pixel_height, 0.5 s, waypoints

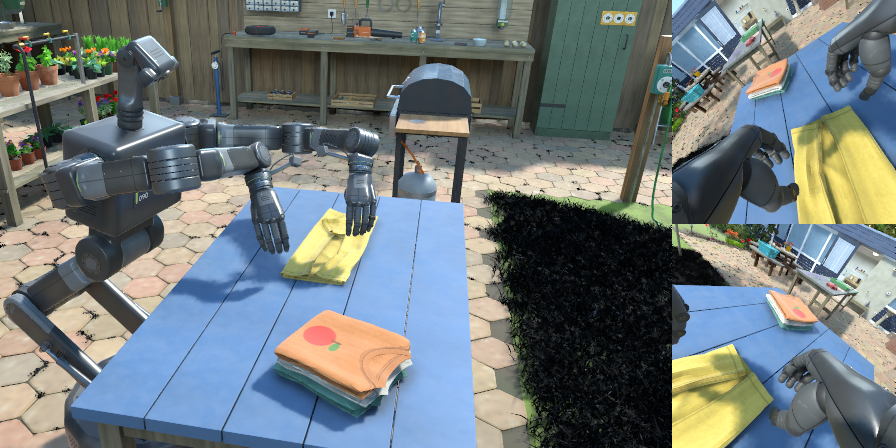R -120 622 1239, 20 98 -1, 23 -5 -97, 36, tips 15 22 124, 21 72 125, 4 72 125, -12 73 122, -28 74 109. L 51 609 1315, -7 100 1, -3 -1 100, 36, tips 15 -21 125, 21 -72 125, 4 -72 126, -13 -72 121, -28 -75 109. Base. Camera 708, 1 42 91, 100 -2 0

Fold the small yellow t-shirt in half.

R287250064501502500501t500500500i500500500m500500500r500500500l500500500 L346249079495542503501t500500500i500499500m500500500r500500500l500500500 B500500500
